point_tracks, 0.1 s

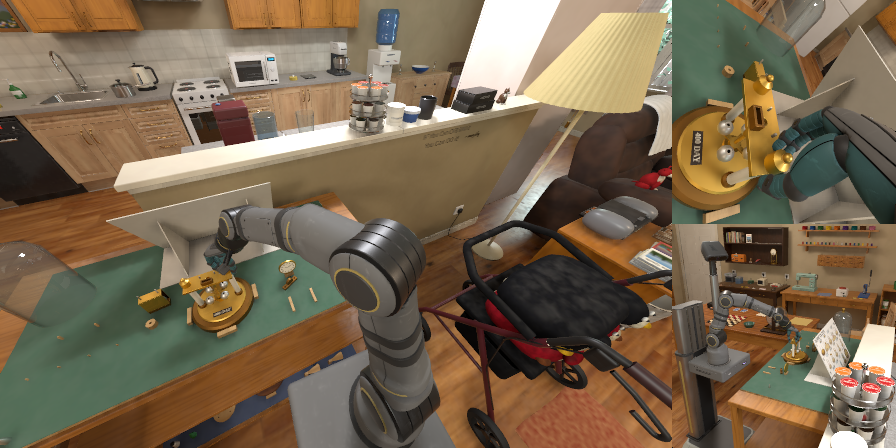R -292 120 598, 2 73 69, -95 -20 25, 28, tips 13 19 105, 20 60 106, 6 60 105. Base. Camera 660, 0 -73 -68
0: (206.8, 237.2, 0.515)
1: (233.1, 270.3, 0.592)
2: (218.1, 265.7, 0.604)
3: (0.013, 0.019, 0.105)
4: (0.020, 0.060, 0.106)
5: (0.006, 0.060, 0.105)
base: (0.000, 0.000, 0.000)

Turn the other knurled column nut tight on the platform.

0: (206.7, 236.0, 0.515)
1: (234.1, 265.3, 0.601)
2: (214.7, 269.3, 0.592)
3: (0.013, 0.018, 0.105)
